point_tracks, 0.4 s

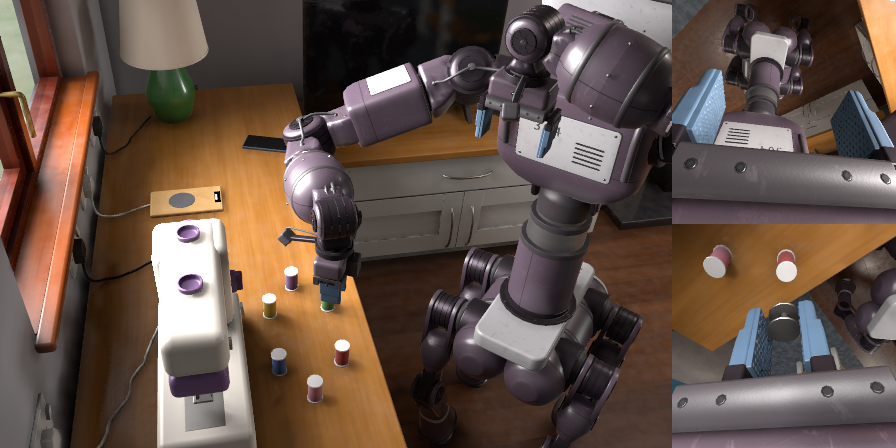R -5 126 1319, -2 79 62, 27 -59 76, 26. L 287 -141 1118, -2 79 62, -83 -36 43, 94. Camera 1862, 2 -79 -62
0: (333.4, 240.6, 1.245)
1: (329.0, 297.3, 1.301)
2: (335.7, 281.1, 1.337)
10: (527.0, 66.6, 1.044)
11: (480.1, 124.9, 1.142)
12: (546.5, 146.5, 1.093)

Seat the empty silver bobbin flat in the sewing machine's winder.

0: (290.9, 201.3, 1.205)
1: (288.7, 260.7, 1.264)
2: (295.9, 246.7, 1.295)
10: (527.1, 66.3, 1.044)
11: (480.2, 124.6, 1.142)
12: (546.6, 146.2, 1.093)
